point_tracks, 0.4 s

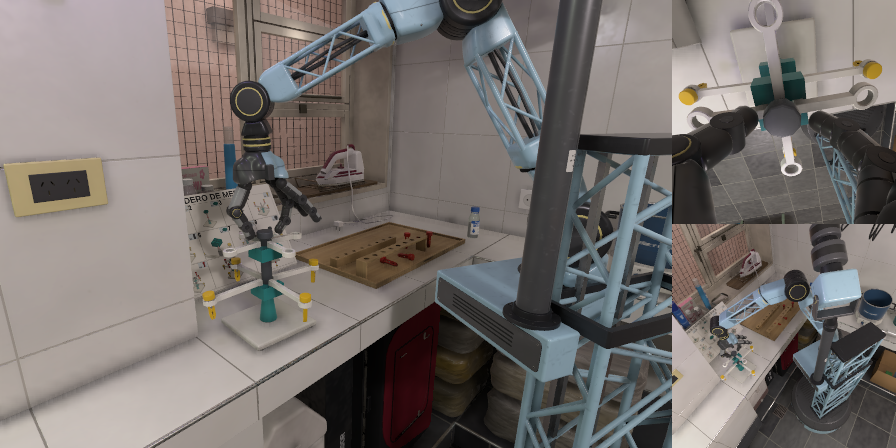R -164 9 894, 3 95 30, 84 -19 51, 48, tips 0 -37 176, 30 122 159, 0 34 178, -30 121 160. Base. Camera 503, 1 -96 -27
0: (259.0, 175.1, 0.858)
1: (249.7, 229.6, 0.876)
2: (277.2, 223.9, 0.911)
3: (0.000, -0.037, 0.176)
4: (0.030, 0.122, 0.159)
5: (0.000, 0.034, 0.178)
6: (-0.030, 0.121, 0.160)
base: (0.000, 0.000, 0.000)

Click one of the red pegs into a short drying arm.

0: (261.2, 164.6, 0.856)
1: (251.9, 219.4, 0.875)
2: (279.2, 214.1, 0.910)
3: (0.000, -0.036, 0.176)
4: (0.030, 0.125, 0.157)
5: (0.000, 0.035, 0.177)
6: (-0.030, 0.125, 0.157)
